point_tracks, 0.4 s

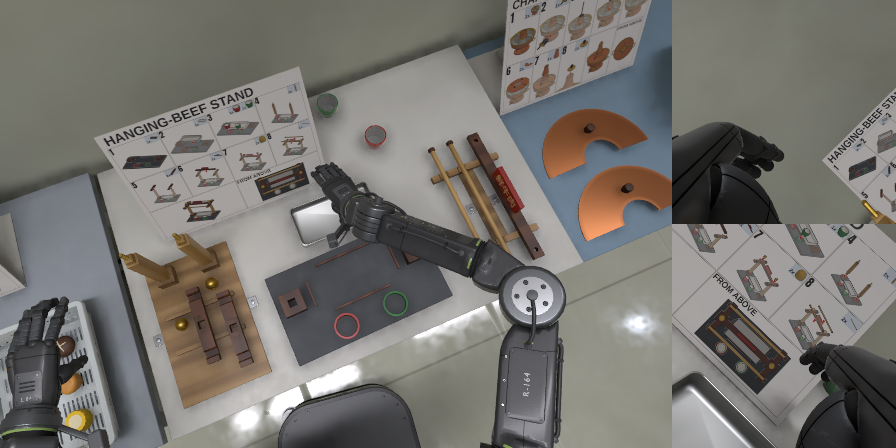R -13 -50 1007, -13 19 97, -50 -86 11, 81, tips 12 -31 89, 18 110 90, 3 111 91, -11 111 88, -26 105 70. L -387 159 660, -9 -34 94, 13 93 35, 81, tips 13 10 103, 18 -89 104, 3 -89 105, -11 -90 102, -24 -88 86. Base. Camera 1047, 0 -28 -96
0: (336.2, 185.9, 0.890)
1: (340.4, 220.0, 1.001)
2: (318.1, 181.3, 1.012)
3: (0.012, -0.031, 0.089)
4: (0.018, 0.110, 0.090)
5: (0.003, 0.111, 0.091)
6: (-0.011, 0.111, 0.088)
7: (-0.026, 0.105, 0.070)
10: (24.9, 387.8, 0.547)
11: (81.2, 360.1, 0.677)
12: (58.1, 302.0, 0.642)
13: (0.013, 0.010, 0.103)
14: (0.018, -0.089, 0.104)
15: (0.003, -0.089, 0.105)
16: (-0.011, -0.090, 0.102)
17: (-0.024, -0.088, 0.086)
base: (0.000, 0.000, 0.000)

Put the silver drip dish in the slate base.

0: (331.8, 183.9, 0.893)
1: (340.8, 223.6, 0.994)
2: (323.7, 184.2, 1.021)
5: (0.003, 0.110, 0.091)
10: (24.9, 387.8, 0.547)
11: (81.3, 360.1, 0.677)
12: (58.2, 302.0, 0.642)
